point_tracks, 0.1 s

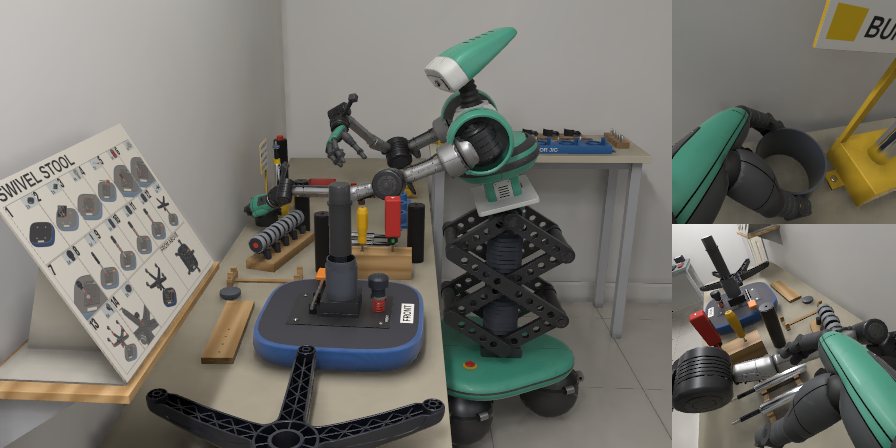R 51 -207 2254, 55 77 -31, -71 24 -66, 86, tips 15 -4 125, 24 97 126, 6 97 126, -9 40 66, -21 39 59. L -238 -41 2422, 11 41 91, 99 2 -14, 75, tips 15 -2 125, 23 -93 127, 7 -92 125, -9 -40 58, -21 -40 53. Base. Camera 777, -2 -95 -32
0: (330.2, 129.8, 2.291)
1: (362.5, 154.6, 2.288)
2: (339.2, 160.6, 2.219)
3: (0.015, -0.004, 0.125)
4: (0.024, 0.097, 0.126)
5: (0.006, 0.097, 0.126)
6: (-0.009, 0.040, 0.066)
7: (-0.021, 0.039, 0.059)
10: (257.7, 195.6, 2.314)
11: (278.9, 211.4, 2.416)
12: (251.5, 210.8, 2.429)
13: (0.015, -0.002, 0.125)
14: (0.023, -0.093, 0.127)
15: (0.007, -0.092, 0.125)
16: (-0.009, -0.040, 0.058)
17: (-0.021, -0.040, 0.053)
base: (0.000, 0.000, 0.000)

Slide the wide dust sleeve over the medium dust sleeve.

0: (330.1, 129.8, 2.291)
1: (362.5, 154.6, 2.289)
2: (339.1, 160.7, 2.219)
5: (0.006, 0.098, 0.126)
6: (-0.010, 0.040, 0.066)
10: (257.8, 195.9, 2.314)
11: (276.9, 211.7, 2.418)
12: (254.0, 211.2, 2.429)
13: (0.015, -0.012, 0.125)
14: (0.023, -0.090, 0.127)
15: (0.006, -0.088, 0.125)
16: (-0.010, -0.042, 0.057)
17: (-0.021, -0.041, 0.052)
